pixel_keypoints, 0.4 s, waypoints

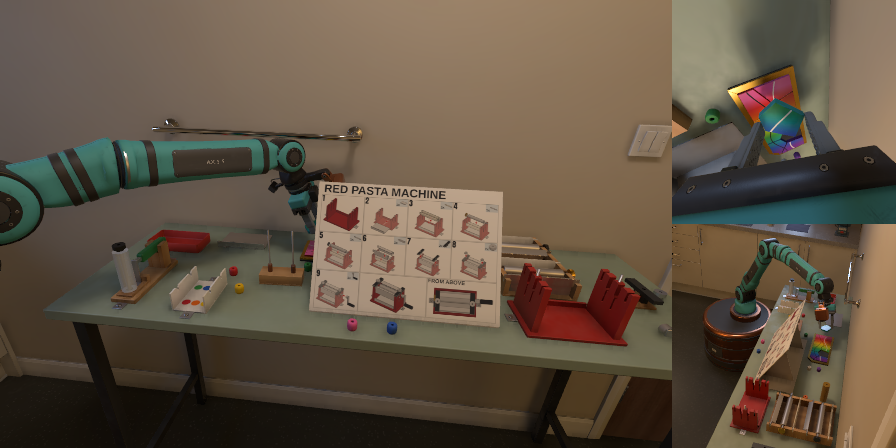R -60 -4 1001, 32 76 56, 14 -62 77, 57. Base. Camera 1343, 3 -91 -41

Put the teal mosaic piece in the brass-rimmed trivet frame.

R503459525516519516510504515 B500500500
